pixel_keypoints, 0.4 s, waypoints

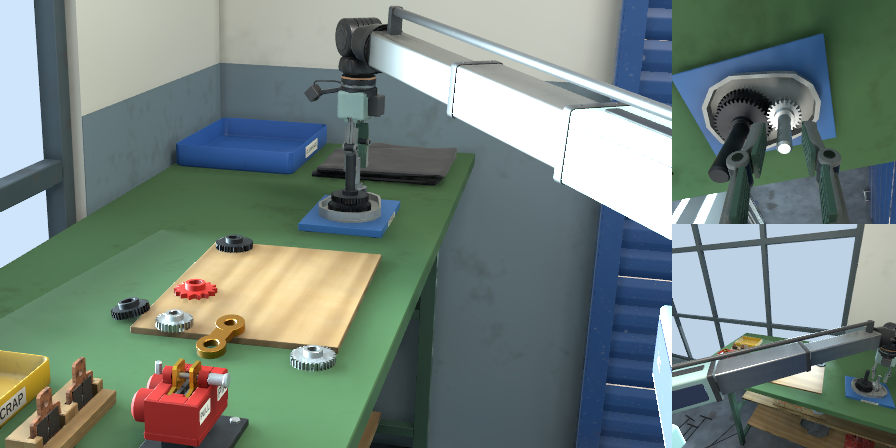R 38 -115 1847, -2 96 29, 42 -26 87, 34. Base. Camera 1350, 2 -96 -29

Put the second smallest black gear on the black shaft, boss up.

R499274467490378463505369470 B499500500
